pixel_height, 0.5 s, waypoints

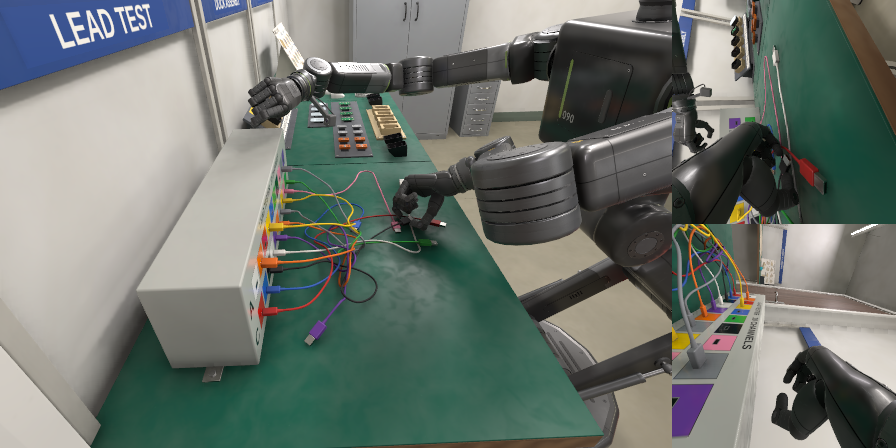R -185 237 715, -83 42 -37, 21 -38 -90, 6, tips 17 32 106, 18 62 108, 6 43 74, -10 40 66, -21 39 59. L 136 425 623, -58 71 -39, 56 0 -83, 15, tips 17 -26 107, 17 -68 108, 6 -44 74, -10 -41 66, -21 -39 60. Base. Camera 431, -1 56 83, 100 2 0

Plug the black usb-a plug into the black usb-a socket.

R248124194499500499499t500499500i500500500m500500500r500500500l500500500 L402218018500500500499t500500500i500500500m500500500l500500500 B500500499
